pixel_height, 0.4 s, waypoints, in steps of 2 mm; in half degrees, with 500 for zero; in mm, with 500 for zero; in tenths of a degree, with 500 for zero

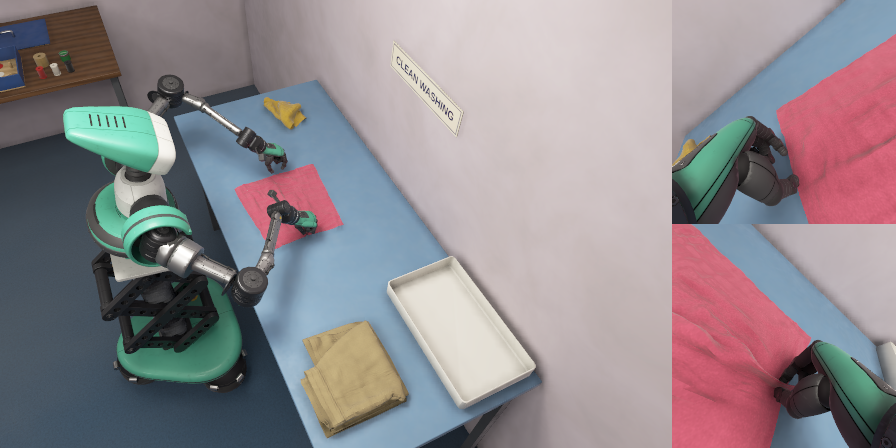R -83 1506 1197, -1 100 0, 88 1 48, 0, tips 16 41 123, 16 55 124, 7 45 63, -10 43 56, -22 42 51. L -206 1467 1488, 0 100 0, -88 0 -48, 17, tips 15 -24 124, 15 -70 125, 6 -44 74, -10 -40 66, -21 -39 59. Base. Camera 2320, 2 77 63, 100 -2 0

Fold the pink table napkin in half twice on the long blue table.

R304232404499500501501t504528485i506471484m500500501r500500500l501499500 L276169424500500500501t500500500i500500500m500500500r500500500l500500500 B500500500
